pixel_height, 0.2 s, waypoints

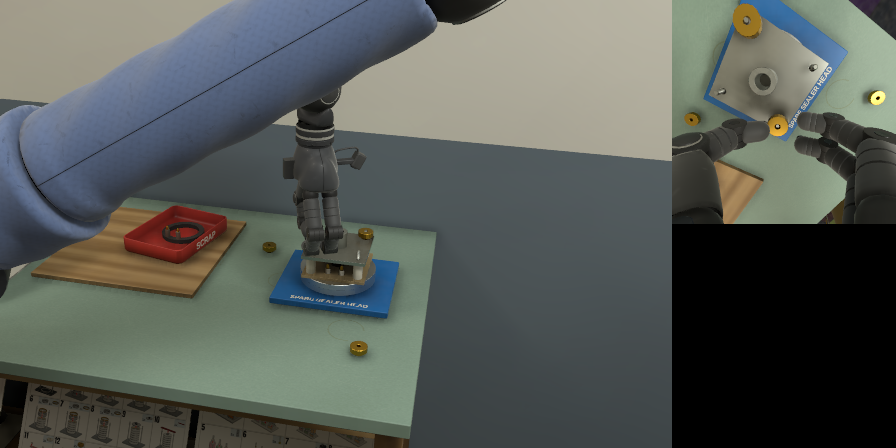R -20 518 1009, 0 100 0, 28 0 -96, 29, tips 0 -28 159, 15 23 160, -15 23 159. Base. Camera 620, 2 43 90, 100 -4 0

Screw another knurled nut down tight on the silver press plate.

R316244107501495500538t500479512i500521516m500521517 B500500500
